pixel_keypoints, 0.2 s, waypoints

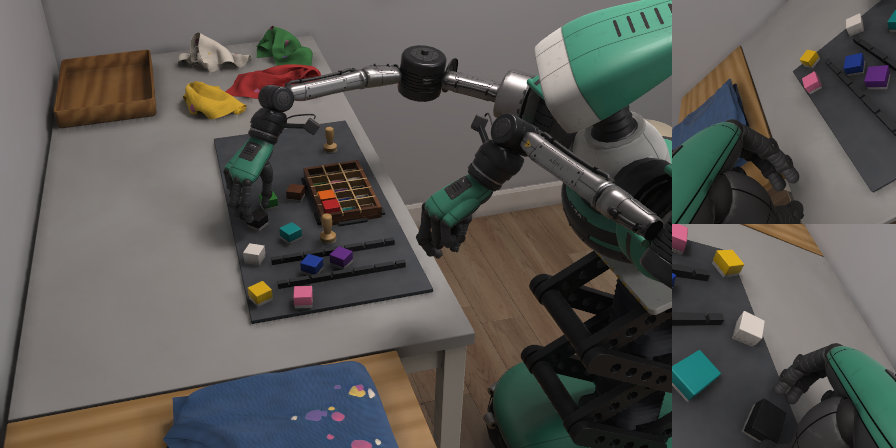R -161 -31 1599, 2 83 55, -57 47 -68, 42, tips 15 18 125, 24 75 126, 6 75 125, -10 40 66, -21 39 60. L 180 36 1315, 6 82 57, 97 -18 16, 15, tips 15 -32 125, 24 -62 126, 6 -62 125, -10 -40 66, -21 -39 59. Base. Camera 1721, -4 -82 -56

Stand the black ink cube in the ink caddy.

R415405504427475501412491507t500507500i500491500m500492500r500500499l500501499 L610438500619528500596534499t500500500i500500500m500500500r499500500l500500500 B500500500
